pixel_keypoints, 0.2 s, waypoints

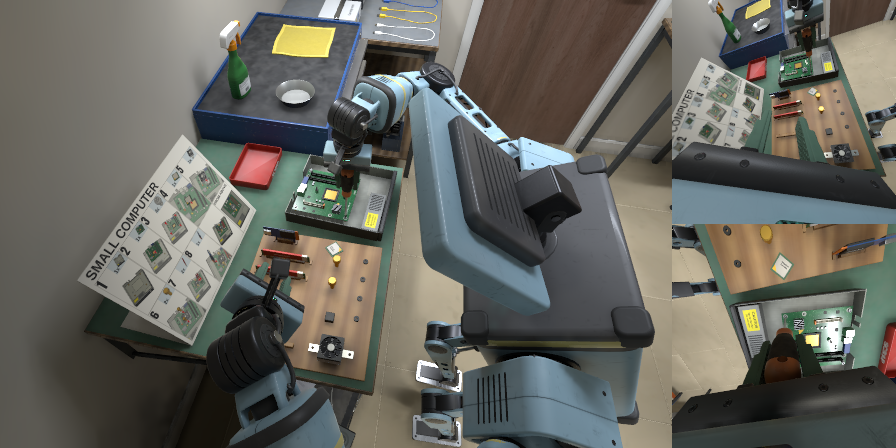R 29 -105 994, 1 60 80, -99 -11 10, 33. L -106 91 656, 0 -31 95, 81 55 18, 35. Base. Camera 911, 0 -59 -81

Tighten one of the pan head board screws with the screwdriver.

R512388502514441502507437502 L425633501 B500500500
